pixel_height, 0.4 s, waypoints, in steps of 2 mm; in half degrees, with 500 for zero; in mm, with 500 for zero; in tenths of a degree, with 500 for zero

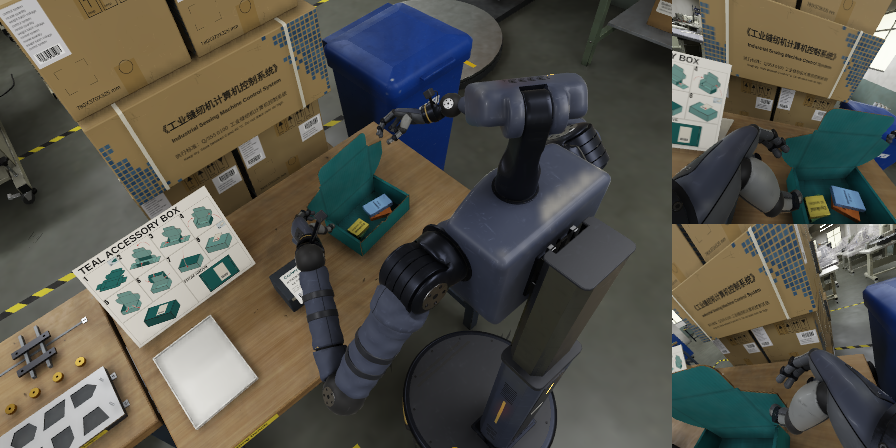R 10 1049 1135, -71 50 -50, -57 0 82, 30, tips 15 24 124, 24 69 125, 6 69 126, -10 40 66, -22 39 60. L -192 1041 810, 43 63 65, 82 4 -57, 55, tips 15 -11 124, 24 -81 125, 6 -82 126, -10 -40 66, -21 -39 60. Base. Camera 2047, -11 79 60, 99 14 0

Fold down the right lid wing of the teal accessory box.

R385135499500500500501t500500500i500500500m500500500r500500500l500500500 L302210502512493488501t500500500i500500500m500500500r500500499l500500500 B500500500
